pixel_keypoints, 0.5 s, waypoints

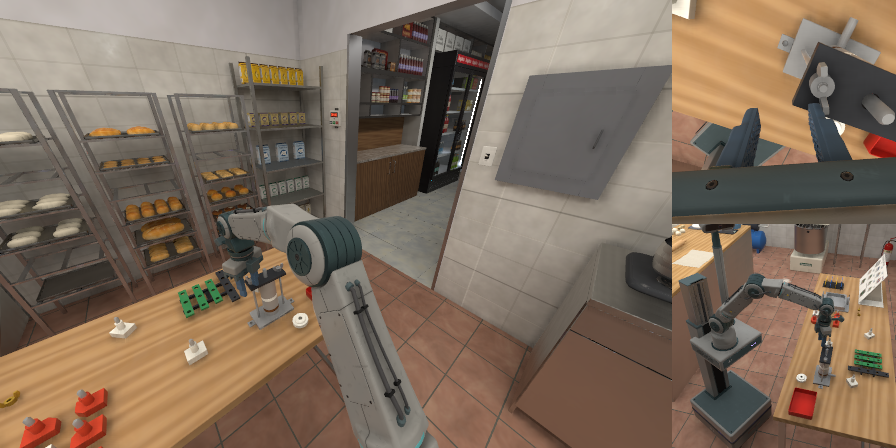R -271 197 702, -1 89 46, 39 -42 82, 42. Base. Camera 696, 0 -89 -46

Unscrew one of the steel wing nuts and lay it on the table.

R398535546397591539413571546 B500500499
